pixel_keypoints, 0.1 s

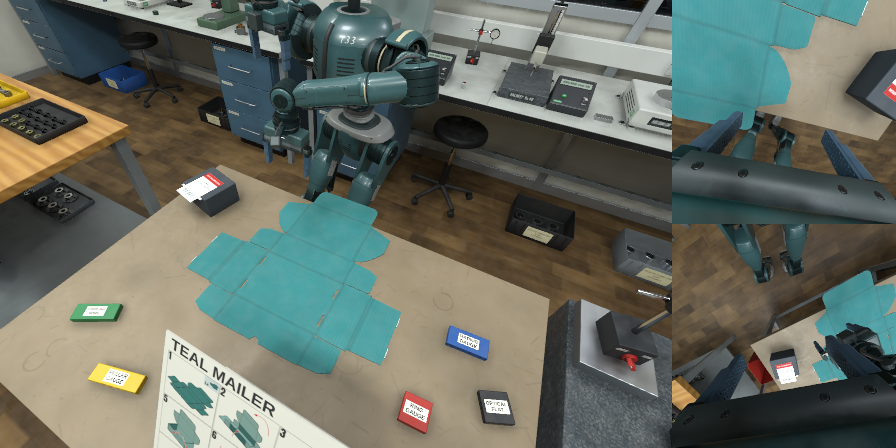R -174 -442 855, -3 68 73, 74 51 -44, 110. L -137 -167 907, -9 65 75, -90 -37 21, 110. Base. Camera 719, 3 -68 -74

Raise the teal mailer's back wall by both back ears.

R429175500 L450356500 B502528499
